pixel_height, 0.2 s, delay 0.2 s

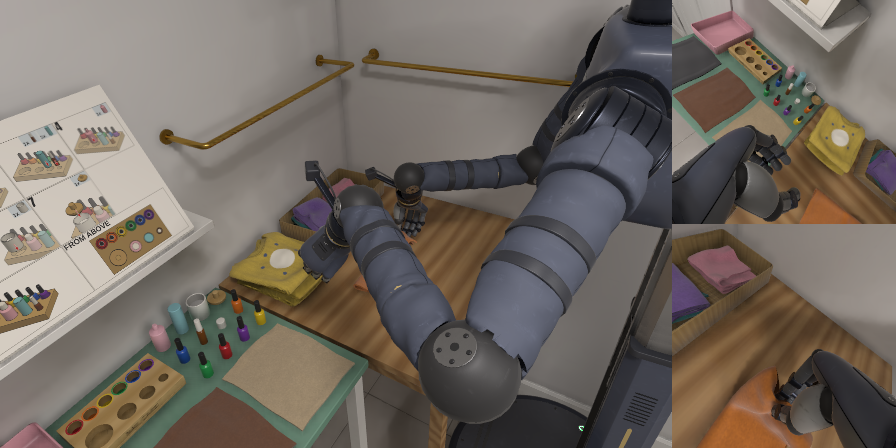R 110 770 1032, -25 96 -14, 42 24 88, 1, tips 14 34 125, 17 51 125, 3 50 126, -13 47 122, -28 49 109. L -61 556 711, 15 63 76, 80 -53 28, 31, tips 15 -24 124, 21 -70 125, 4 -70 125, -12 -69 122, -28 -72 110. Base. Camera 858, -5 58 82, 100 8 0

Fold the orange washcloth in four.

R393238090494499505499t504523492i502485494m501493496r500500500 L327246302500500500499t500500499i500500500m500500500r500501500l500500499 B500500500
